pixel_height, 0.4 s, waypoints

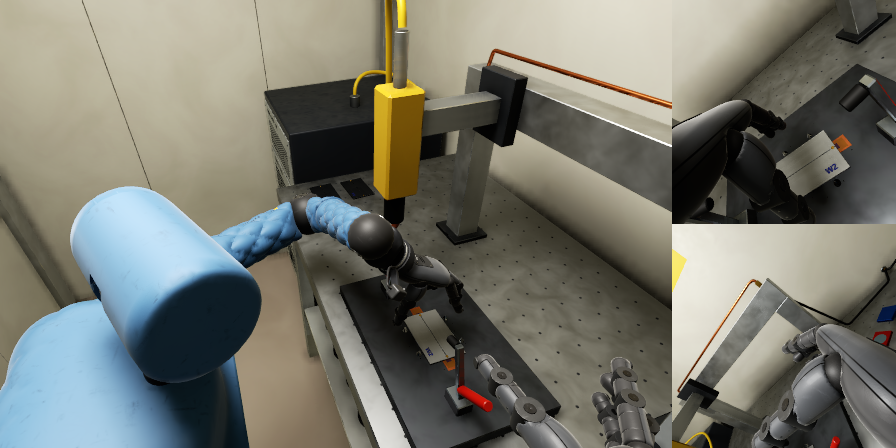R 181 326 213, 5 5 100, 99 12 -6, 96, tips 17 -13 122, 29 106 123, 6 107 125, -18 107 121. L 144 564 507, 2 100 1, -95 2 -30, 96, tips 17 13 122, 29 -105 124, 6 -107 125, -13 -40 69. Camera 645, -3 58 82, 100 5 0

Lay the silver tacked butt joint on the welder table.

R552374319 L428312075500500500483t500483502i499510501m500510500r500500498
